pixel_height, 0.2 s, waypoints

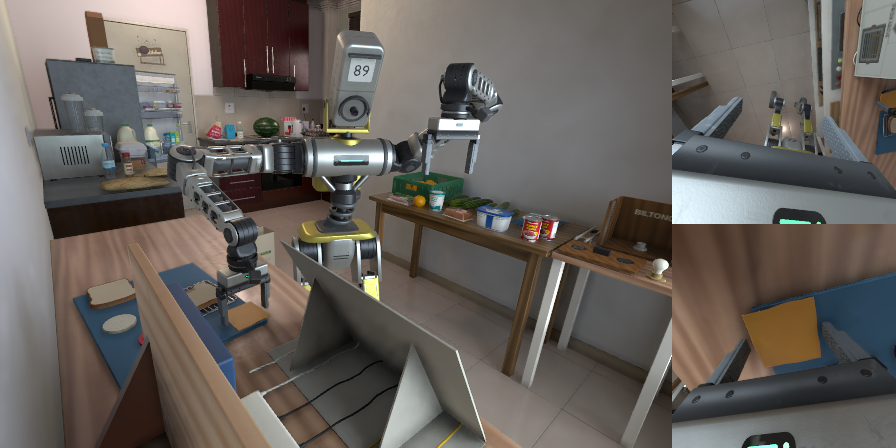R -207 492 736, 0 100 0, -71 0 -71, 101. L 280 149 856, 0 100 0, -97 0 -25, 110. Base. Camera 517, 1 33 94, 100 -3 0

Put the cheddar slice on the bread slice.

R245310026499500501500
